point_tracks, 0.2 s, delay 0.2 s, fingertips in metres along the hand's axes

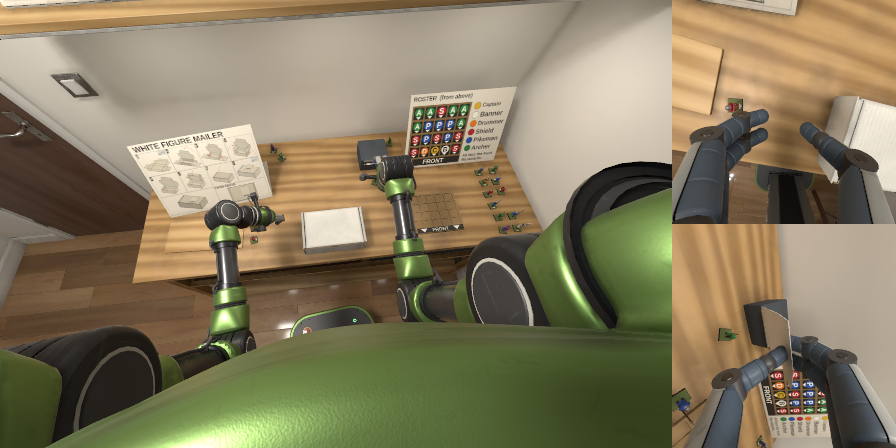R 152 -215 914, -7 -56 83, -6 -82 -56, 0, tips 0 -3 142, 12 8 145, -12 8 146. L -236 0 903, -1 17 99, 97 -25 6, 34, tips 0 26 146, 12 -25 147, -12 -25 147. Base. Head -12 66. Camera 949, 0 -41 -91
0: (385.0, 176.9, 0.815)
1: (377.1, 165.9, 0.920)
2: (377.3, 160.6, 0.908)
3 thumb: (0.000, -0.003, 0.142)
4 index: (0.012, 0.008, 0.145)
5 middle: (-0.012, 0.008, 0.146)
10: (259.3, 216.5, 0.785)
11: (276.2, 221.2, 0.905)
12: (261.3, 225.0, 0.902)
13 thumb: (0.000, 0.026, 0.146)
14 index: (0.012, -0.025, 0.147)
15 middle: (-0.012, -0.025, 0.147)
base: (0.000, 0.000, 0.000)
head: (-0.215, 1.150)

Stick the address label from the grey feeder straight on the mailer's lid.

0: (364.8, 206.2, 0.794)
1: (360.7, 189.6, 0.895)
2: (360.5, 184.7, 0.883)
3 thumb: (0.000, 0.012, 0.134)
4 index: (0.012, -0.015, 0.132)
5 middle: (-0.012, -0.016, 0.131)
10: (274.2, 198.2, 0.783)
11: (292.2, 211.6, 0.895)
12: (277.4, 216.0, 0.894)
